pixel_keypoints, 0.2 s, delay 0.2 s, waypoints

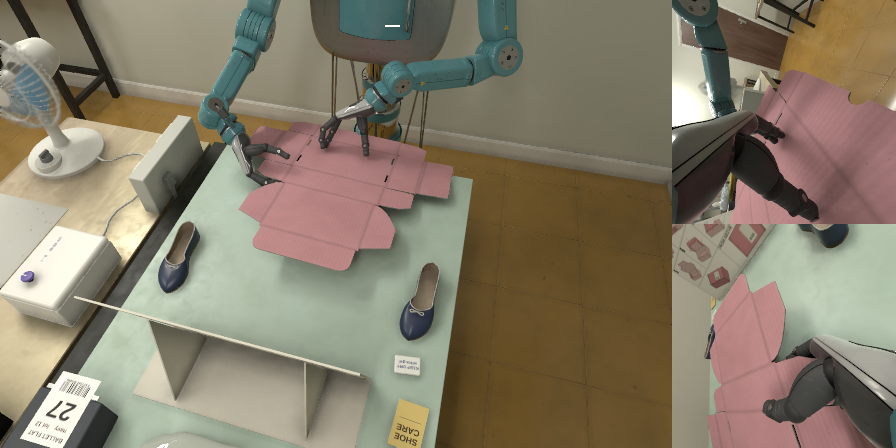R -132 -138 1136, 98 18 -3, -17 97 18, 45, tips 15 17 124, 21 77 125, 4 76 125. L 24 -204 1225, -16 92 35, 96 23 -17, 96, tips 16 12 123, 21 -102 125, 4 -104 125. Base. Camera 850, -3 -63 -78

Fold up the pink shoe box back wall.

R400401497450399507445432500t500500500i500500500m500501500 L508335505518409490479396489t499499500i500499500m500500500 B500500500
